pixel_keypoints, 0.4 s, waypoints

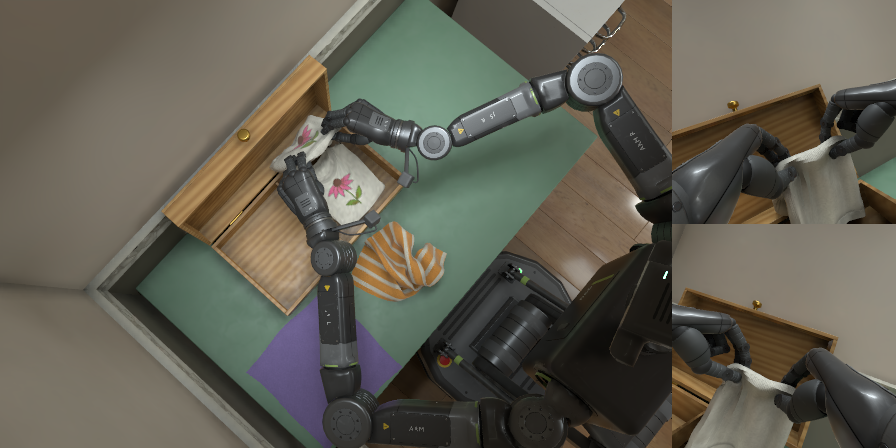R -13 -190 1208, -73 7 67, -60 -53 -60, 1, tips 14 39 124, 17 57 126, 6 55 125, -10 42 56, -22 42 51. L -68 -127 1198, -12 -61 78, 50 64 58, 0, tips 21 -41 123, 22 -60 126, 4 -53 123, -10 -43 56, -22 -42 51. Base. Camera 2115, 0 -15 -99

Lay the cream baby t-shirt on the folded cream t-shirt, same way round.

R570404533531424534526418539t506534482i503482492m499483490r500500500l501500500 L508510533505468534502461538t499470484i498520491m501512493r500500500l501501501 B500500500
